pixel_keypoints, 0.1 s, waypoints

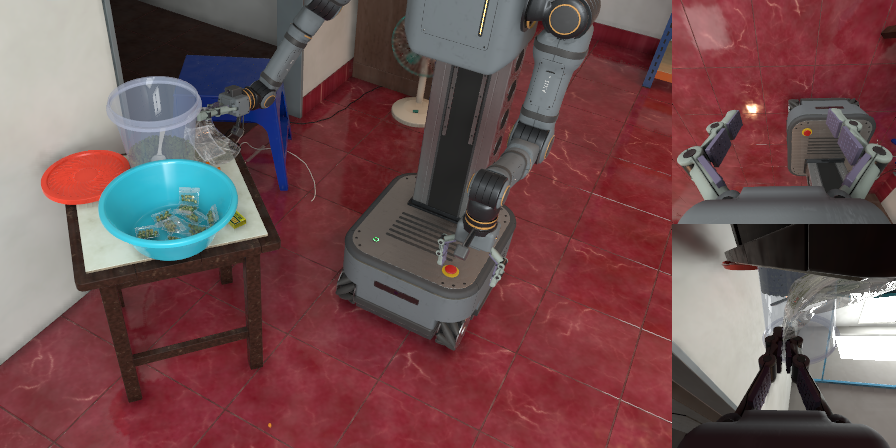R -358 -288 1762, -63 37 -68, 77 34 -54, 1. L 280 105 1429, -5 75 66, -86 -36 35, 106. Camera 1538, 6 -75 -66

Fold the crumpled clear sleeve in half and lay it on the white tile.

R400319498365335496368338499 L639509500602554500656589500
